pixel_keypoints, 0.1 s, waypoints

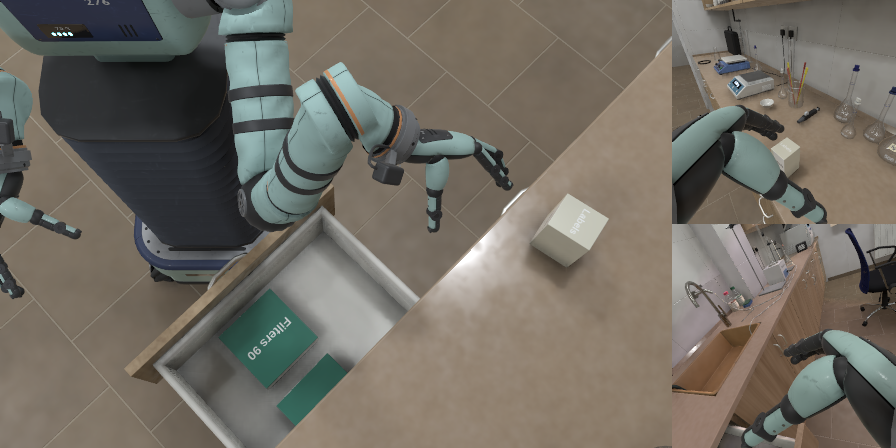R -354 45 814, 69 70 20, -71 70 -2, 81, tips 13 -10 103, 18 89 104, 3 90 105. L 153 -25 775, 37 77 51, -85 51 -15, 81, tips 13 10 103, 18 -89 104, 3 -89 105. Camera 1952, -1 -30 -95

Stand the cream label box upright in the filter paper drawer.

R137449499238509500179597500 L639372597648521584703445587t500500500
